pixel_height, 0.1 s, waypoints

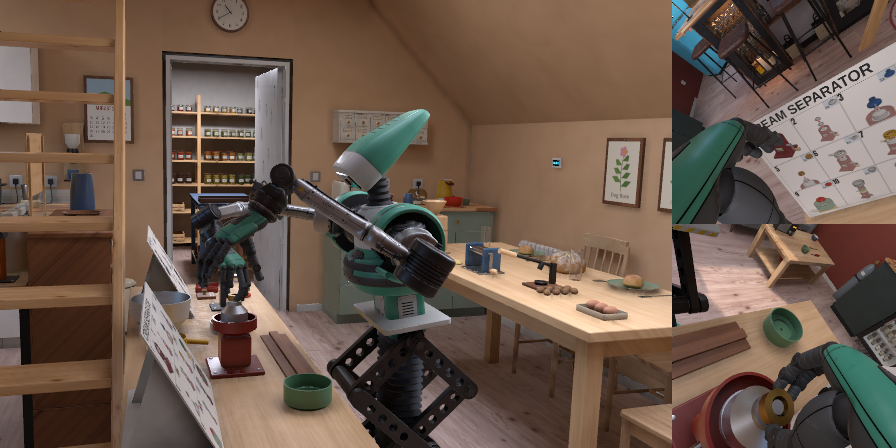R -257 399 1641, -1 100 -1, 73 0 -69, 29, tips 14 26 124, 24 71 125, 6 69 124, -10 40 62, -21 39 56. L -201 270 1255, 0 100 0, 89 0 45, 96, tips 15 12 123, 21 -106 124, 4 -106 125, -13 -107 122, -28 -104 102. Base. Camera 598, 0 12 99, 100 -2 0

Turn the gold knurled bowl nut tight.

R233293202499556500486t505518496i499489497m500493498r500500497l501501498 L231276329499500500500 B500500500
